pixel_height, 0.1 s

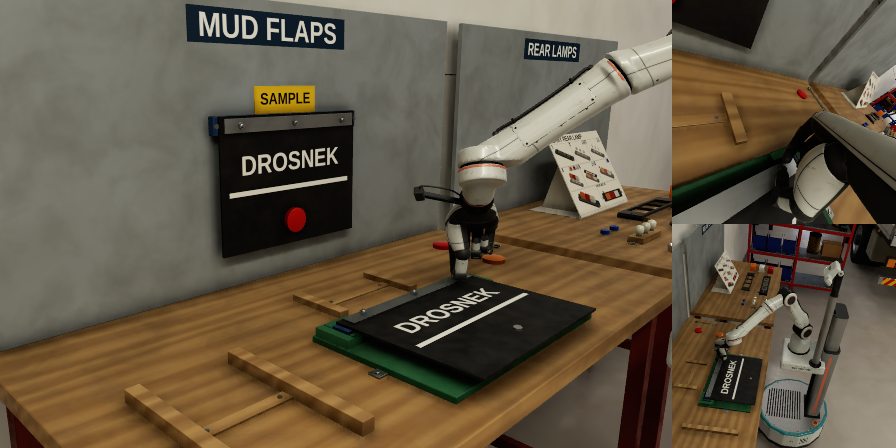R 264 419 1263, 0 100 -1, 11 1 99, 4, tips 24 49 155, 25 85 157, 9 63 94, -14 59 84, -31 58 76. Base. Camera 460, 0 23 97, 100 -1 0

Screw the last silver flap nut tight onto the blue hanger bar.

R456277041502451501498t500501500i500500500m500500500r500500500l500500500 B500500500
